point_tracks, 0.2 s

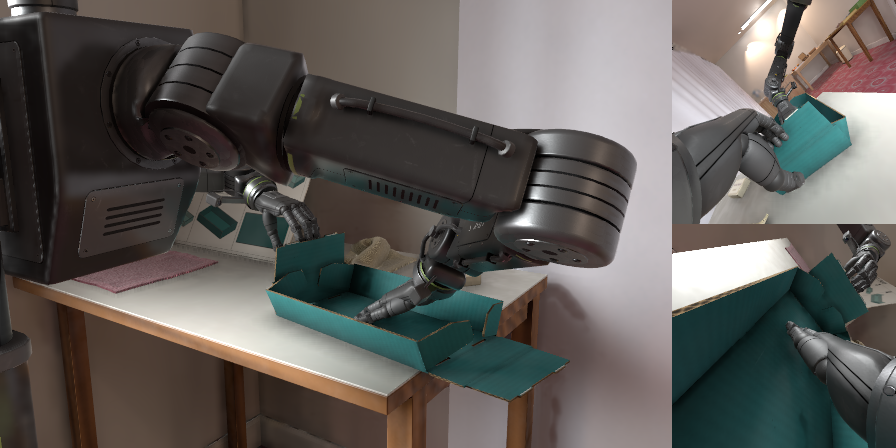R 97 178 889, 6 95 30, -67 -19 71, 25, tips 46 87 62, 22 121 81, 4 129 86, -15 122 82, -33 103 71. L -76 44 1041, 31 94 -11, -63 29 72, 46, tips 12 -10 104, 18 -69 106, 3 -68 105, -11 -70 102, -23 -71 92. Base. Camera 1082, -1 -98 -20
0: (399.3, 268.2, 0.853)
1: (412.9, 349.1, 0.873)
2: (389.9, 339.1, 0.905)
3: (0.046, 0.087, 0.062)
4: (0.022, 0.121, 0.081)
5: (0.004, 0.129, 0.086)
6: (-0.015, 0.122, 0.082)
7: (-0.033, 0.103, 0.071)
10: (270.4, 183.0, 1.054)
11: (280.3, 253.1, 1.064)
12: (302.3, 243.2, 1.017)
13: (0.012, -0.010, 0.104)
14: (0.018, -0.069, 0.106)
15: (0.003, -0.068, 0.105)
16: (-0.011, -0.070, 0.102)
17: (-0.023, -0.071, 0.092)
base: (0.000, 0.000, 0.000)

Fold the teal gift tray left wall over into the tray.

0: (398.2, 272.9, 0.857)
1: (410.4, 352.6, 0.877)
2: (395.0, 346.7, 0.899)
3: (0.047, 0.087, 0.062)
4: (0.022, 0.120, 0.082)
5: (0.006, 0.107, 0.104)
10: (279.8, 185.2, 1.038)
11: (289.7, 256.4, 1.048)
12: (312.8, 246.3, 1.000)
13: (0.012, -0.009, 0.105)
14: (0.018, -0.069, 0.105)
15: (0.003, -0.069, 0.105)
17: (-0.023, -0.072, 0.091)
